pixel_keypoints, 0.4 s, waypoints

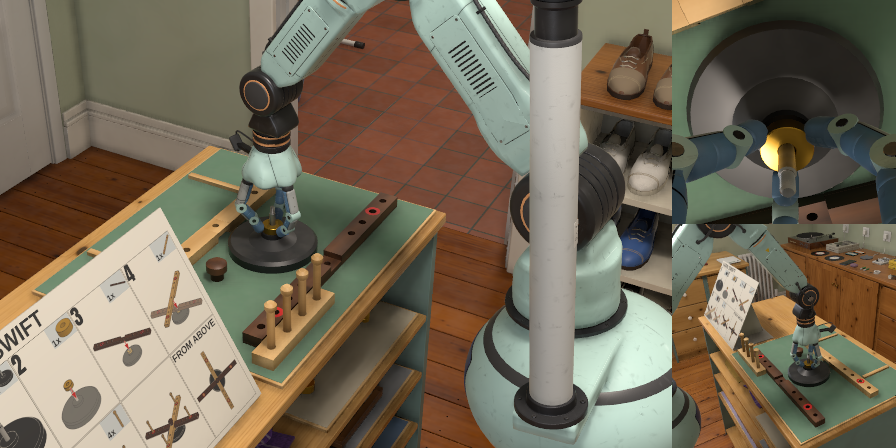R -106 -1 1765, -3 83 56, 97 -11 21, 28, tips 0 -20 147, 20 11 147, -18 12 146. Base. Camera 1863, 2 -84 -54

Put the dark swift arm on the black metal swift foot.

R435405500413501499458495502t500485499i511507499m488507500 B500500500
